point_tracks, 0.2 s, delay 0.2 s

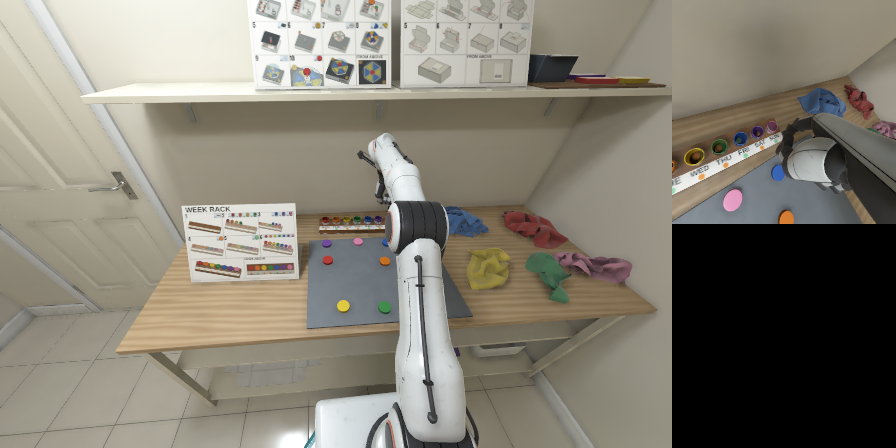R 189 -56 964, -25 85 46, 79 -10 60, 0, tips 46 111 134, 41 156 172, 8 57 91, -14 54 84, -31 53 77. Base. Camera 736, 0 -78 -63
0: (389.0, 184.0, 0.908)
1: (377.3, 210.1, 0.958)
2: (380.5, 209.8, 0.970)
3: (0.046, 0.111, 0.134)
4: (0.041, 0.156, 0.172)
5: (0.008, 0.057, 0.091)
6: (-0.014, 0.054, 0.084)
7: (-0.031, 0.053, 0.077)
base: (0.000, 0.000, 0.000)

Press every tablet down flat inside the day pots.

0: (386.2, 192.1, 0.966)
1: (378.0, 216.1, 1.026)
2: (381.1, 215.1, 1.037)
3: (0.047, 0.110, 0.134)
7: (-0.030, 0.053, 0.078)
